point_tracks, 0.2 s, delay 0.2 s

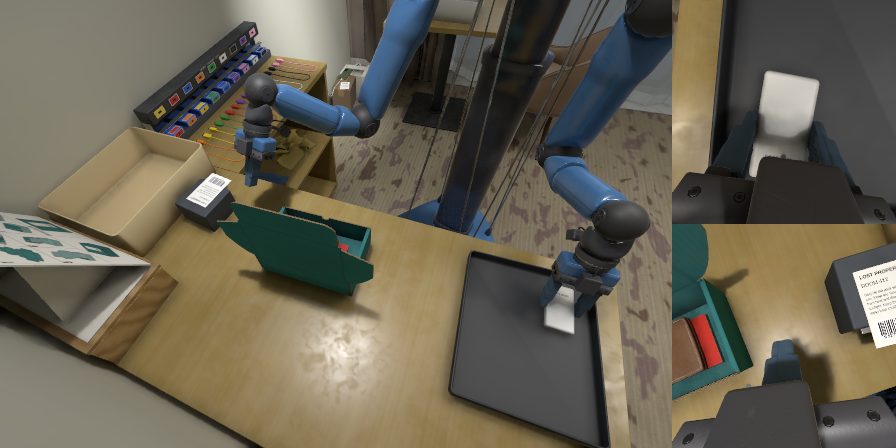R -222 -113 812, -23 86 45, -83 -42 38, 0. L 499 179 688, -7 83 56, -92 -27 29, 55. Base. Camera 1543, -8 -58 -81
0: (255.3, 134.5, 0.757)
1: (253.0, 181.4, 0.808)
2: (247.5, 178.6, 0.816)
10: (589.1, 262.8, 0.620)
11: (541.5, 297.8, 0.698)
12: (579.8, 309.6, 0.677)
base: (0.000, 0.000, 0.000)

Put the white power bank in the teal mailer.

0: (255.4, 134.4, 0.758)
1: (253.0, 181.2, 0.809)
2: (247.5, 178.4, 0.816)
10: (599.3, 254.4, 0.593)
11: (551.1, 292.5, 0.670)
12: (586.0, 303.1, 0.651)
